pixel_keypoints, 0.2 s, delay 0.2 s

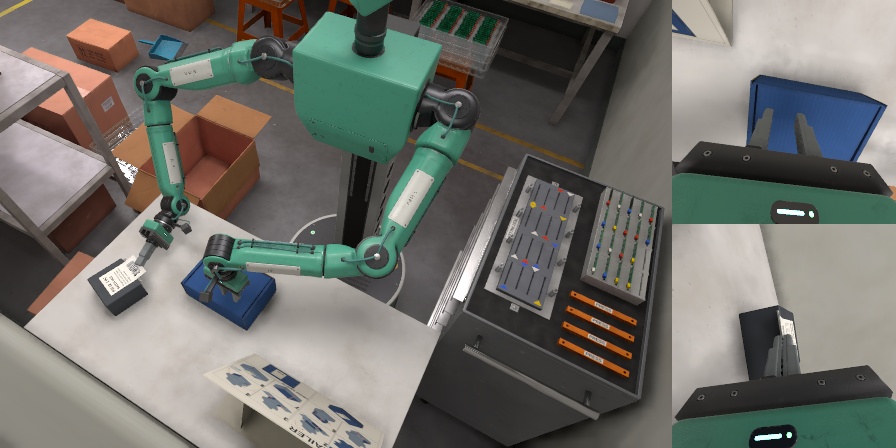R -593 116 1297, -36 85 -38, -8 -44 -90, 0. L -293 195 1192, -7 60 79, -87 -43 25, 30. Base. Camera 1249, 5 -56 -82

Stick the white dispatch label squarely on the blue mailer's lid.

R328500500310552500306549500 L389569500 B500500500
